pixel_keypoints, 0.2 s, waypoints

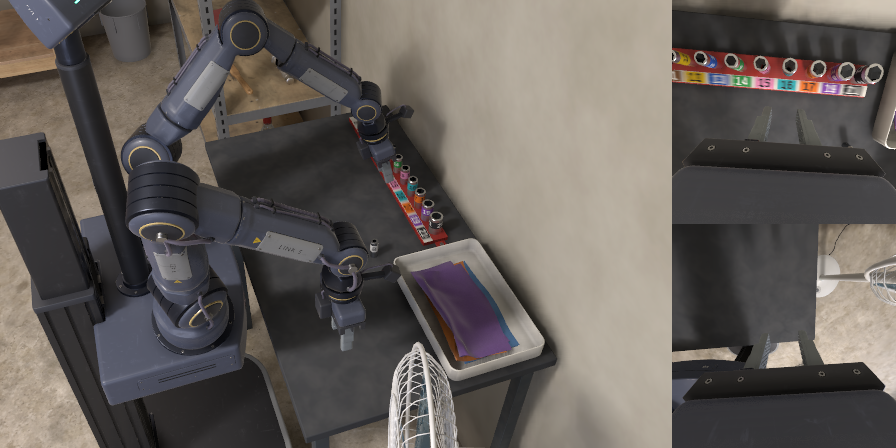R 11 199 1300, 0 71 70, 32 67 -68, 40. L 119 -126 1723, 24 63 74, 32 67 -67, 35. Base. Camera 1225, 0 -71 -70

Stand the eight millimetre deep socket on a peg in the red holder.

R505598500 L535382483550447484542425484 B500500500
